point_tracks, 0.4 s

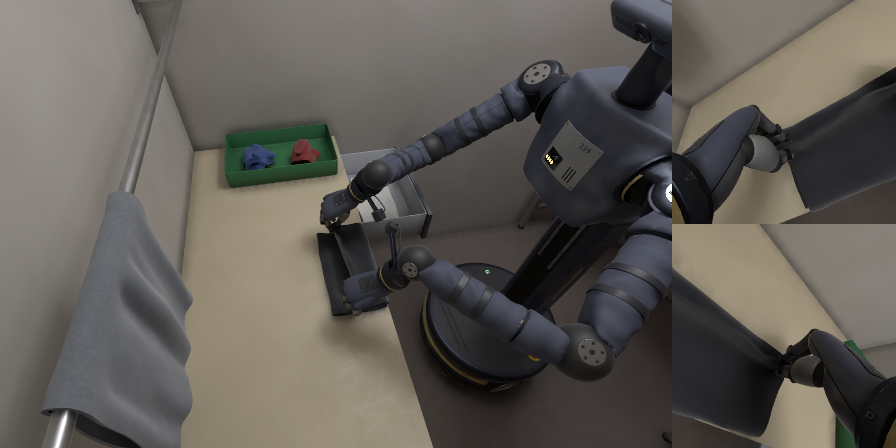R -2 9 1009, -2 52 85, -98 16 -12, 0, tips 17 46 125, 23 57 127, 4 53 126, -13 47 122, -28 49 109. L 50 180 864, -3 51 86, 98 -15 12, 0, tips 15 -35 125, 22 -49 125, 5 -46 124, -12 -47 121, -27 -49 109. Base. Camera 1636, 0 -65 -76
0: (335.2, 202.4, 0.907)
1: (337.7, 225.7, 1.010)
2: (330.9, 226.8, 1.008)
3: (0.017, 0.046, 0.125)
4: (0.023, 0.057, 0.127)
5: (0.004, 0.053, 0.126)
6: (-0.013, 0.047, 0.122)
7: (-0.028, 0.049, 0.109)
10: (359.5, 277.9, 0.761)
11: (359.0, 295.1, 0.866)
12: (351.1, 296.6, 0.863)
13: (0.015, -0.035, 0.125)
14: (0.022, -0.049, 0.125)
15: (0.005, -0.046, 0.124)
16: (-0.012, -0.047, 0.121)
17: (-0.027, -0.049, 0.109)
base: (0.000, 0.000, 0.000)

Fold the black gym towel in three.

0: (327.4, 209.5, 0.921)
1: (332.5, 231.4, 1.025)
2: (325.8, 232.7, 1.023)
3: (0.021, 0.084, 0.104)
4: (0.019, 0.031, 0.116)
5: (0.004, 0.042, 0.120)
6: (-0.013, 0.048, 0.122)
10: (349.8, 285.2, 0.776)
11: (353.0, 300.7, 0.881)
12: (345.2, 302.3, 0.879)
13: (0.020, -0.074, 0.106)
14: (0.019, -0.028, 0.115)
15: (0.005, -0.039, 0.120)
base: (0.000, 0.000, -0.001)
